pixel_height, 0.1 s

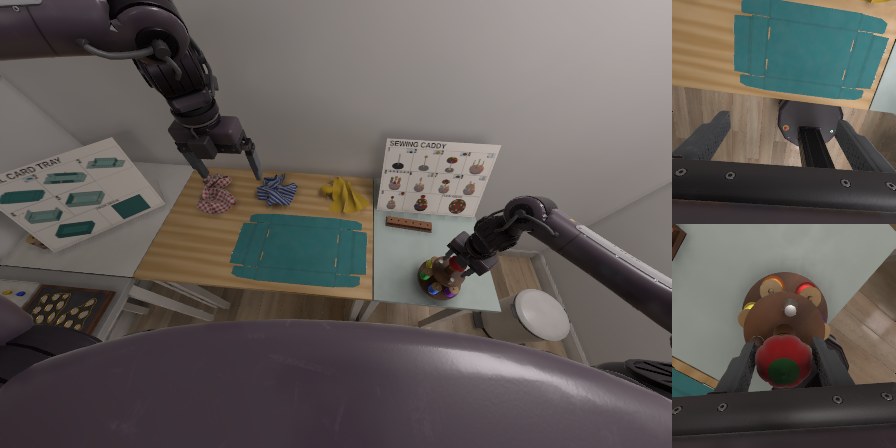R 368 655 251, 1 100 2, 58 1 -81, 57. L -229 358 350, 0 100 0, 100 0 -5, 110. Base. Camera 821, 0 85 52, 100 0 0

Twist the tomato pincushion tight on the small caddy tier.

R455264166500477500500 L230172463500500500500 B500500500
